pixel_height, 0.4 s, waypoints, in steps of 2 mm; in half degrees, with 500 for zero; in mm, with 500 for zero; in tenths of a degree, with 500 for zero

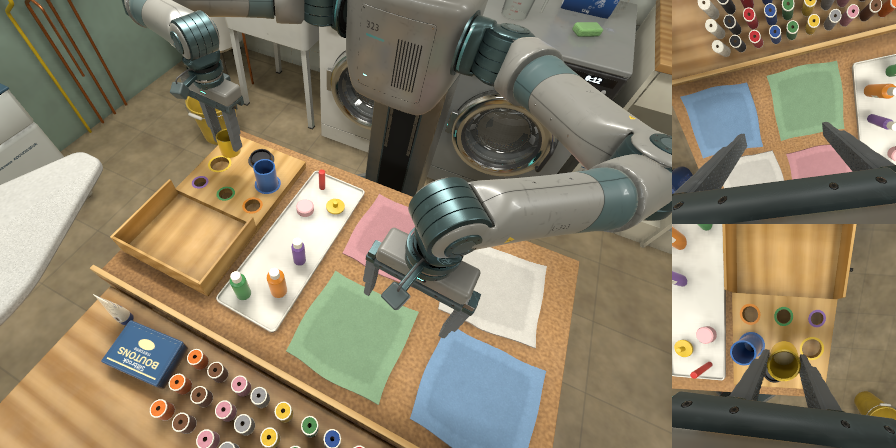R -256 627 676, 1 100 -1, -85 1 53, 49. L 128 581 231, 0 100 0, -85 0 53, 128. Base. Camera 1585, 1 82 57, 100 -2 0

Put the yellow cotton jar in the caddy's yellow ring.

R208133468501500501496 L406306502500500500500
